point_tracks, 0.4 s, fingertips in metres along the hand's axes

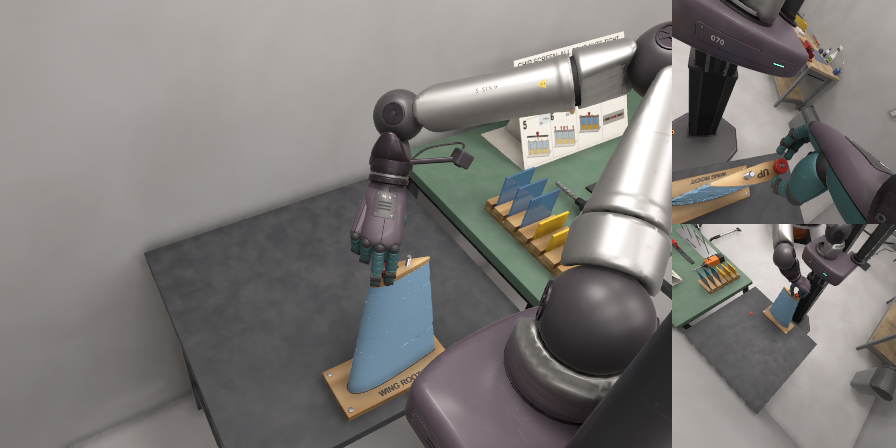R 76 68 887, -4 70 71, -20 69 -70, 31, tips 13 24 124, 25 70 125, 6 70 125, -10 41 59, -22 41 54. Base. Camera 1041, 4 -71 -71
0: (391.7, 211.3, 0.802)
1: (385.1, 254.0, 0.905)
2: (380.7, 278.0, 0.869)
3 thumb: (0.013, 0.024, 0.124)
4 index: (0.025, 0.070, 0.125)
5 middle: (0.006, 0.070, 0.125)
6 ring: (-0.010, 0.041, 0.059)
7 little: (-0.022, 0.041, 0.054)
base: (0.000, 0.000, 0.000)

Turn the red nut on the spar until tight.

0: (392.6, 204.8, 0.793)
1: (385.8, 248.8, 0.896)
2: (381.5, 272.5, 0.861)
3 thumb: (0.014, 0.024, 0.124)
4 index: (0.024, 0.070, 0.125)
5 middle: (0.006, 0.069, 0.126)
6 ring: (-0.010, 0.041, 0.065)
7 little: (-0.021, 0.040, 0.058)
